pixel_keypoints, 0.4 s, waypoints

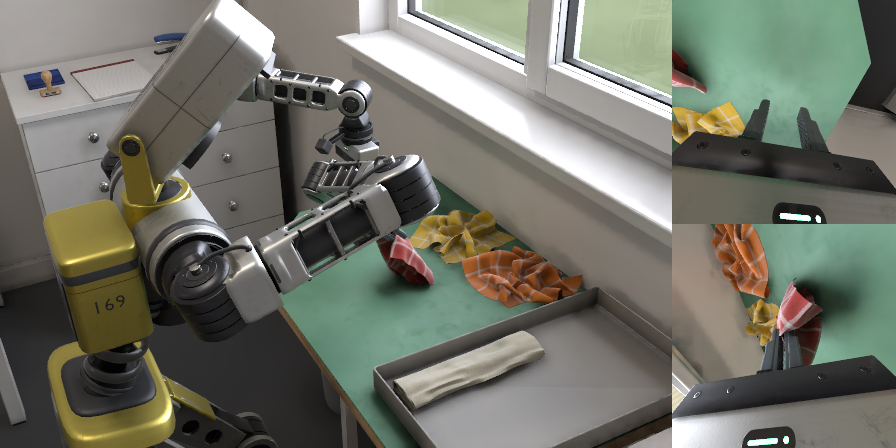R 115 23 1492, 66 45 60, -62 78 9, 5. L 47 -67 1665, 5 86 50, -43 -43 79, 40. Base. Camera 875, -5 -86 -50

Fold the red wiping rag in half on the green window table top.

R506496502554525501545544502 L519373500 B500500500
